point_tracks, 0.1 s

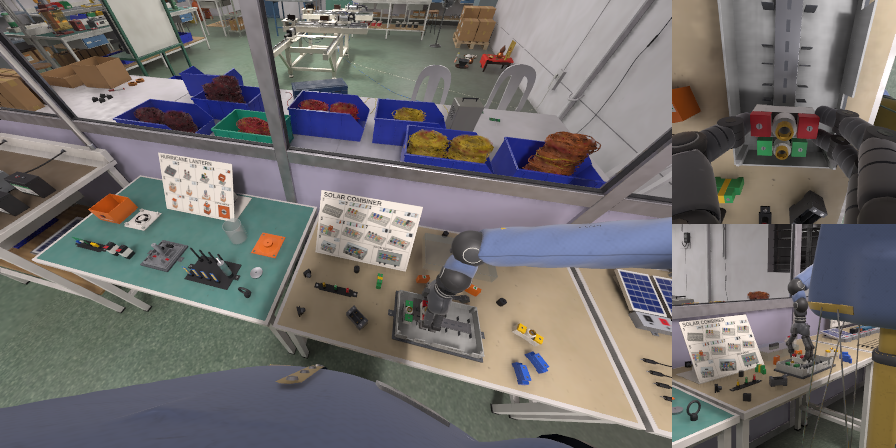R 327 314 810, 1 65 76, -25 74 -62, 69, tips 0 -46 176, 15 46 178, -15 45 178. Base. Camera 905, 0 -64 -77
0: (436.6, 296.7, 0.718)
1: (425.4, 298.2, 0.838)
2: (425.4, 322.3, 0.782)
3: (0.000, -0.046, 0.176)
4: (0.015, 0.046, 0.178)
5: (-0.015, 0.045, 0.178)
base: (0.000, 0.000, 0.000)

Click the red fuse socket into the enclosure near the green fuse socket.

0: (436.1, 297.8, 0.724)
1: (424.9, 301.0, 0.839)
2: (424.8, 321.0, 0.793)
3: (0.000, -0.010, 0.166)
4: (0.015, 0.017, 0.172)
5: (-0.015, 0.016, 0.172)
base: (0.000, 0.000, 0.001)
